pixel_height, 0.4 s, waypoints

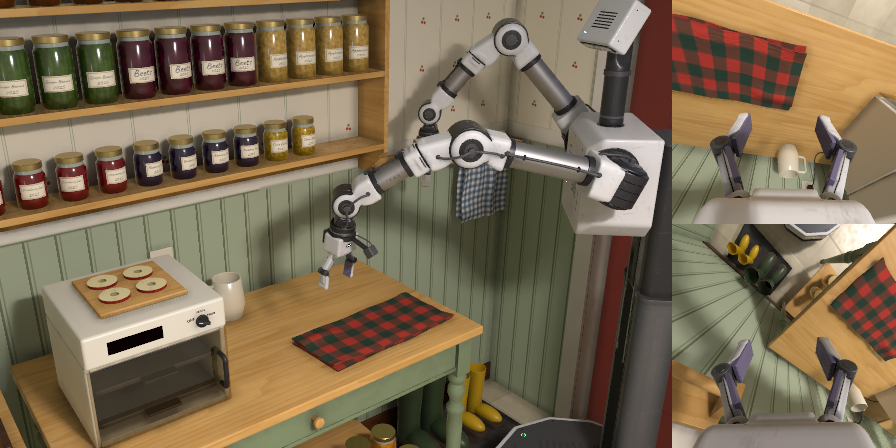R 277 646 2069, -2 100 1, -16 1 -99, 80. L -10 745 1557, -12 99 10, -66 -1 -75, 80. Camera 971, -1 36 93, 100 1 0

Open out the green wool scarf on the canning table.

R425179325500500500500 L319275224504515505500
